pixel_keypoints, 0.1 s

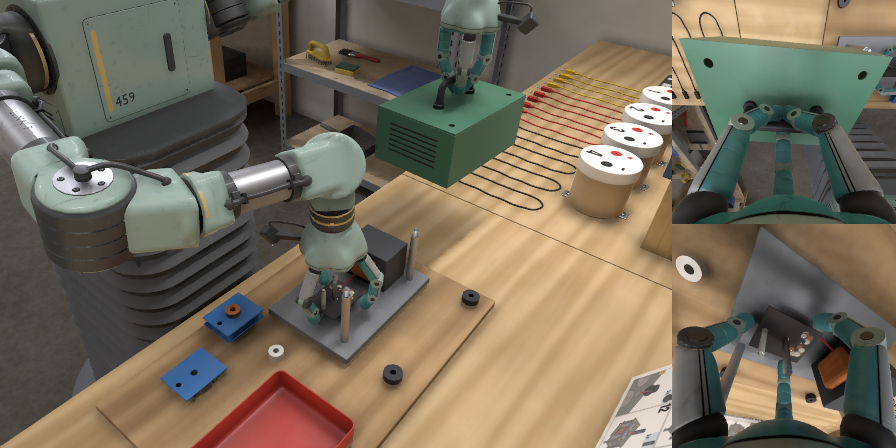R -2 111 819, 2 78 63, 63 -50 60, 75, tips 0 -46 146, 39 23 146, -40 23 147. L 199 -224 871, -2 80 60, -16 59 -79, 0, tips 0 4 146, 5 -5 146, -5 -4 147. Base. Camera 632, 2 -80 -60

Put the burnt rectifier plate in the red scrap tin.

R496517500476638498516580502t500499500i500500500m500500500 L634175499622303477621279521t500470477i466521464m536522462 B500500500
